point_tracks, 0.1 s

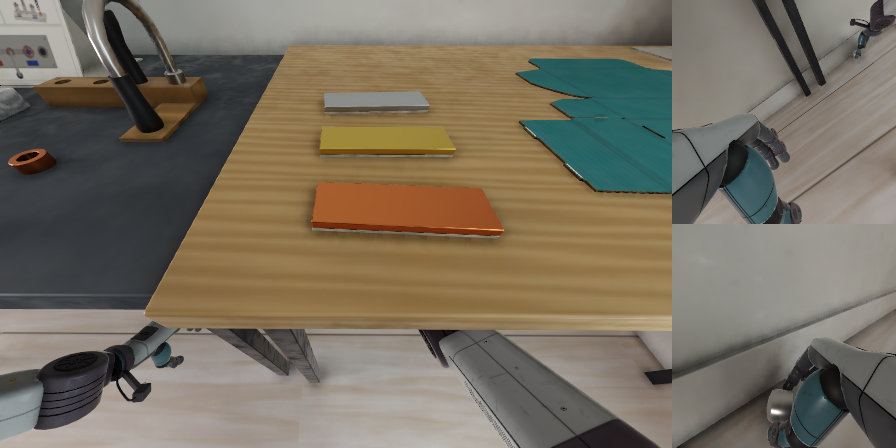R 204 71 1131, -29 25 92, 81 -45 38, 29, tips 21 23 153, 22 92 155, 9 54 93. L -418 329 622, 0 64 77, -8 77 -64, 60, tips 21 -17 153, 34 -98 154, 9 -98 155. Base. Head 0 50. Camera 945, 0 -64 -77
0: (387.4, 232.0, 1.021)
1: (371.7, 239.5, 1.122)
2: (378.9, 234.8, 1.141)
3: (0.021, 0.023, 0.153)
4: (0.022, 0.092, 0.155)
5: (0.009, 0.054, 0.093)
10: (158.6, 329.7, 0.530)
11: (177.0, 358.2, 0.596)
12: (191.6, 326.2, 0.648)
13: (0.021, -0.017, 0.153)
14: (0.034, -0.098, 0.154)
15: (0.009, -0.098, 0.155)
base: (0.000, 0.000, 0.000)
head: (0.002, 0.871)

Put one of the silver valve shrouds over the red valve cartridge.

0: (387.3, 231.9, 1.021)
1: (372.1, 239.1, 1.123)
2: (378.4, 235.1, 1.140)
3: (0.021, 0.028, 0.153)
4: (0.022, 0.087, 0.155)
10: (158.6, 329.7, 0.530)
11: (176.9, 358.2, 0.596)
12: (191.7, 326.1, 0.648)
14: (0.034, -0.099, 0.154)
